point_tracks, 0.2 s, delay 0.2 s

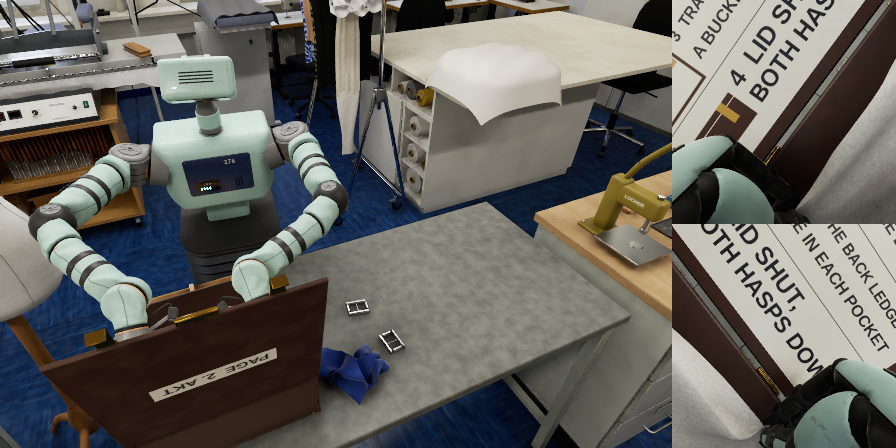R -352 342 822, 1 92 39, 40 36 -84, 0, tips 16 37 103, 19 47 106, 6 39 103. L -126 302 912, 20 87 44, -36 -36 86, 0, tips 12 -30 105, 18 -41 105, 4 -40 105. Base. Camera 935, -2 -80 -61
0: (139.5, 351.1, 0.775)
1: (151.1, 397.7, 0.830)
2: (151.6, 405.0, 0.813)
3: (0.016, 0.037, 0.103)
4: (0.019, 0.047, 0.106)
5: (0.006, 0.039, 0.103)
10: (260.3, 321.6, 0.858)
11: (274.8, 362.1, 0.920)
12: (277.0, 368.2, 0.903)
13: (0.012, -0.030, 0.105)
14: (0.018, -0.041, 0.105)
15: (0.004, -0.040, 0.105)
base: (0.000, 0.000, 0.000)

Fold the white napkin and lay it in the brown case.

0: (140.4, 353.5, 0.777)
1: (151.9, 400.3, 0.831)
2: (152.3, 407.7, 0.814)
3: (0.018, 0.068, 0.083)
4: (0.016, 0.019, 0.091)
5: (0.004, 0.032, 0.099)
10: (260.6, 324.2, 0.861)
11: (275.5, 365.0, 0.921)
12: (277.7, 371.0, 0.904)
13: (0.018, -0.068, 0.082)
14: (0.015, -0.016, 0.090)
15: (0.005, -0.028, 0.097)
